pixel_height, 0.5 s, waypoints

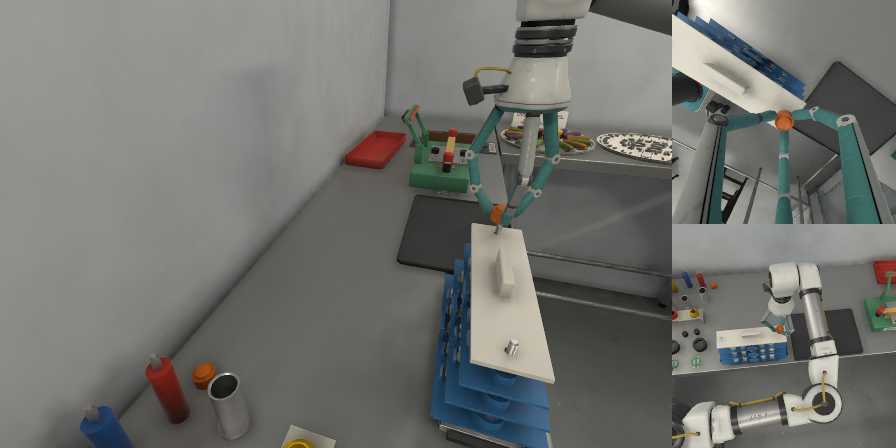R 238 244 431, 2 100 -3, 27 2 96, 25, tips 0 -19 199, 17 9 198, -15 9 199. Base. Camera 414, -1 52 86, 100 2 0

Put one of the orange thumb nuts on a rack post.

R501211168500500500485t500507499i490495497m509495497 B500500500
